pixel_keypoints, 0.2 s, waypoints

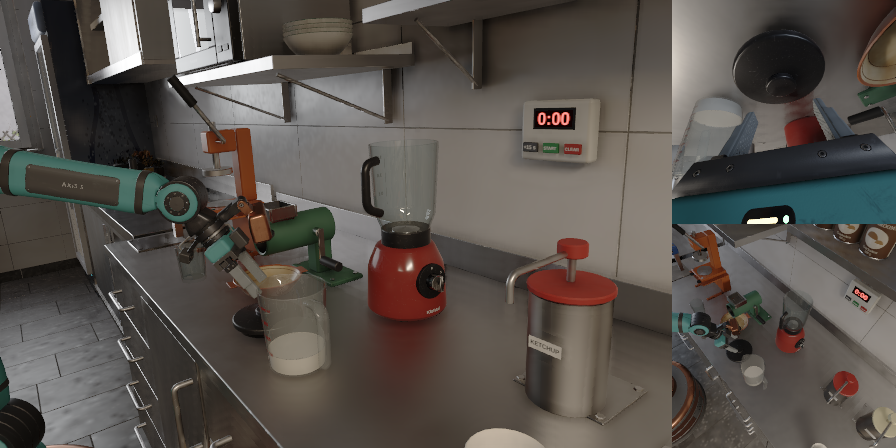R -162 121 1014, 62 76 21, -3 -24 97, 78. Camera 451, -6 -97 -25

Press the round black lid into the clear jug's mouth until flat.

R384533504
